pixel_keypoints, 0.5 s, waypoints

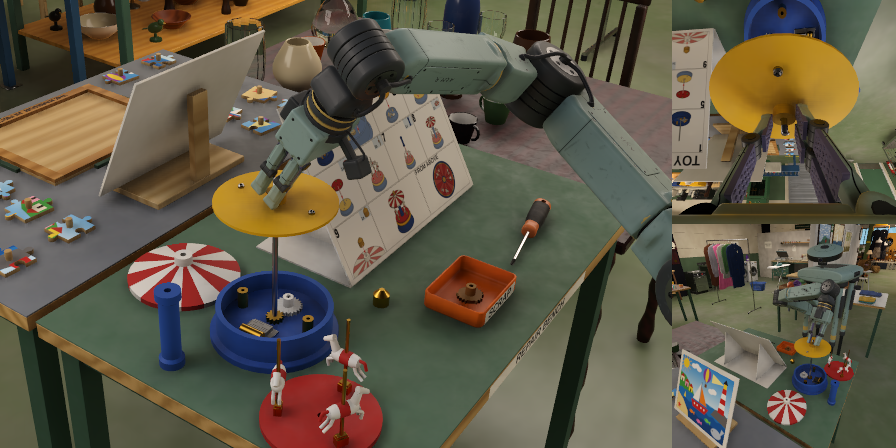R -76 -53 1200, -45 54 71, -62 39 -68, 27. Base. Camera 835, 4 -85 -52

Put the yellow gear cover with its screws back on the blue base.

R478468549451532542432549549 B500500500
